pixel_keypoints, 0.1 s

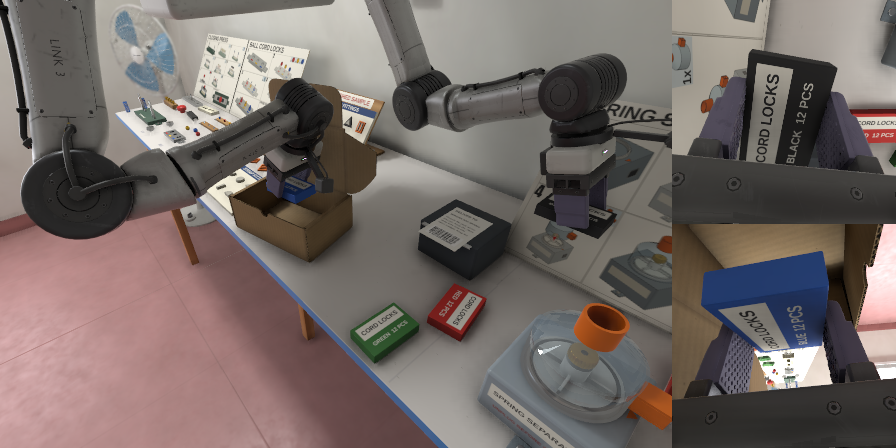R -97 -86 693, -26 58 77, -69 45 -57, 54. L 362 -21 510, 25 91 34, -77 40 -50, 54. Base. Camera 446, -5 -82 -58

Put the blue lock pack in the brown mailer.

R457363524454423513432441518 L742356499734490505751466493
